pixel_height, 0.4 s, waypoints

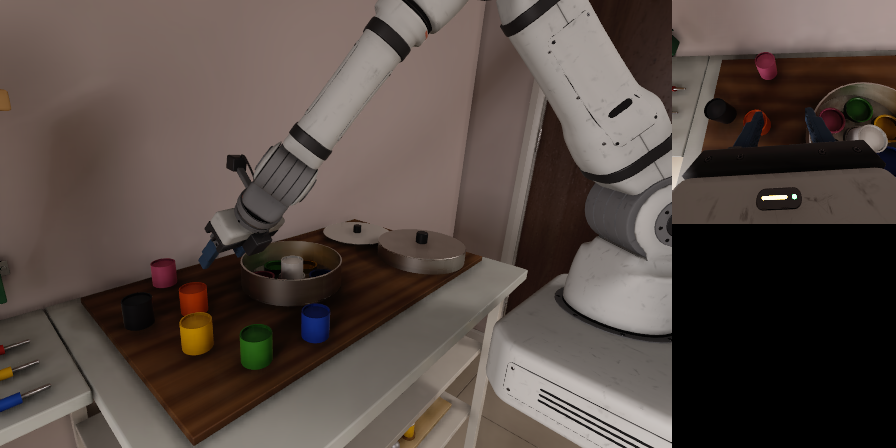R -186 254 603, -54 73 42, 62 0 79, 60. Camera 357, 1 30 95, 100 -4 0

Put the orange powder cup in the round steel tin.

R190265095500500500500
